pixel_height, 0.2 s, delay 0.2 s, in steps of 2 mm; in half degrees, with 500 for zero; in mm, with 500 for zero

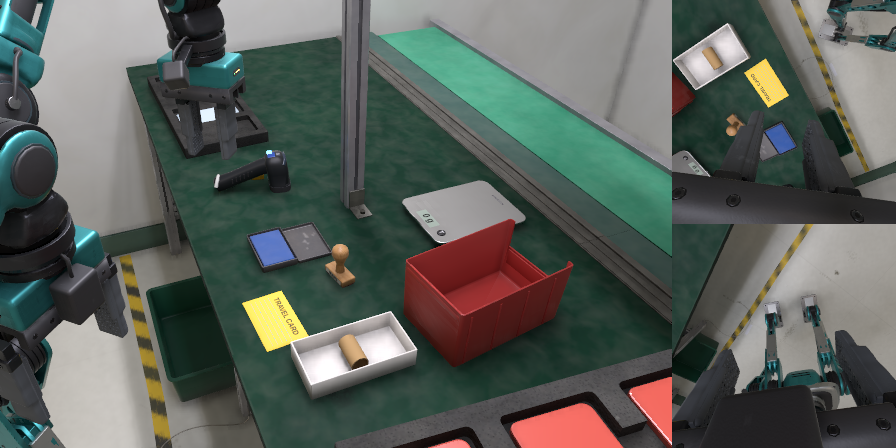R -234 431 366, 0 100 0, -38 0 -93, 94. L -165 413 724, 1 100 -4, -96 3 29, 38. Camera 1533, 0 60 80, 100 0 0

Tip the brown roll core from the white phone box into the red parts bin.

R073361551 L244203518478475495500
